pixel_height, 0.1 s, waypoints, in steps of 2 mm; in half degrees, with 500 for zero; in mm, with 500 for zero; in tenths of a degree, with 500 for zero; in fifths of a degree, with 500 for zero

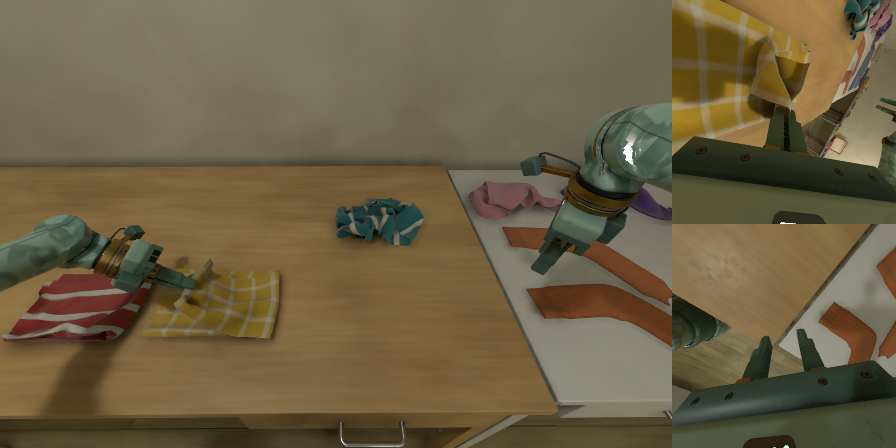R 341 377 300, 0 100 0, 65 0 76, 36. L -303 512 336, 77 64 1, 64 -77 0, 4. Base. Head 0 45. Camera 1408, 0 71 71, 100 0 0

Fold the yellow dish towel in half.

R544256515500500500500 L177289439500500505502 B500500500 E495502
